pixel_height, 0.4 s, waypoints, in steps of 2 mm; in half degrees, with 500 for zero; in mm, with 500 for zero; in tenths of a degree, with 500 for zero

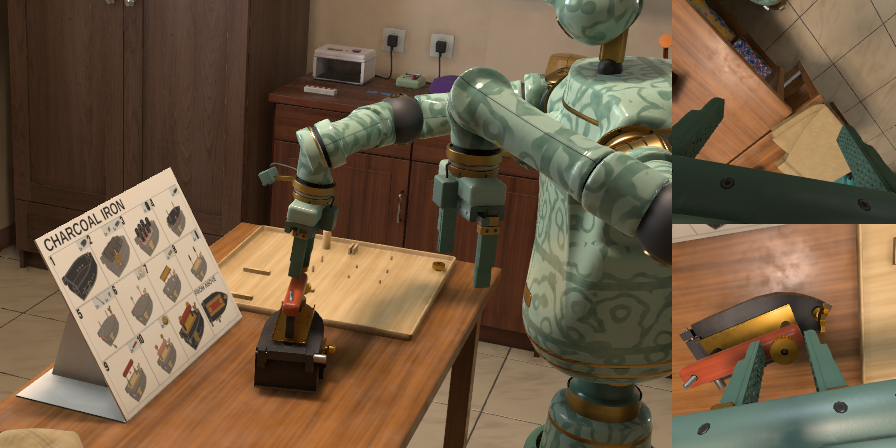R -18 690 1732, -12 99 3, 24 0 97, 39. L 197 518 1350, 0 100 1, 29 1 -96, 110. Base. Camera 1635, 2 33 94, 100 -6 0

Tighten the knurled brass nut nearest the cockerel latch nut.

R298264472500413487500 L462259559500501500500 B500500500
